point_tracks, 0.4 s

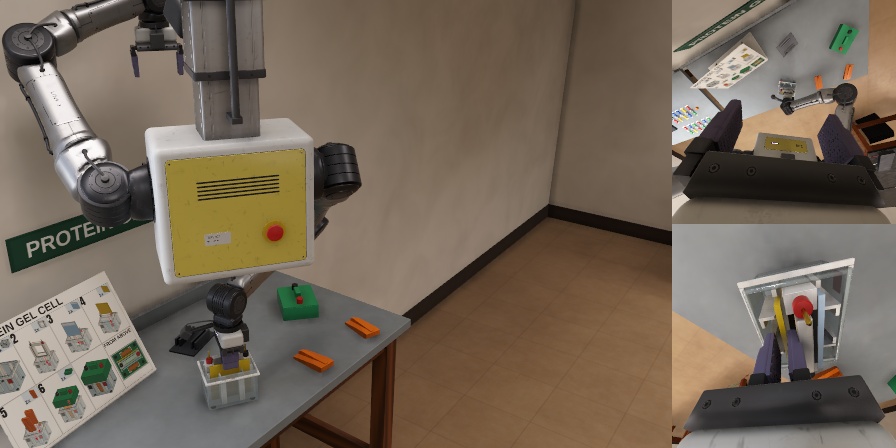R -263 340 1677, -2 91 41, -37 -39 85, 12. L -438 -379 1671, -1 92 39, 95 -12 30, 94. Base. Camera 1069, 1 -92 -38
0: (226.7, 318.9, 1.629)
1: (230.2, 364.0, 1.664)
2: (227.2, 356.8, 1.691)
10: (152.9, 18.6, 1.624)
11: (181.0, 68.0, 1.688)
12: (133.6, 70.3, 1.653)
base: (0.000, 0.000, 0.000)

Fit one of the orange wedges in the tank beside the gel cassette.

0: (227.3, 297.9, 1.611)
1: (232.8, 348.0, 1.633)
2: (224.4, 332.0, 1.692)
10: (152.9, 18.5, 1.624)
11: (181.0, 67.9, 1.688)
12: (133.6, 70.3, 1.653)
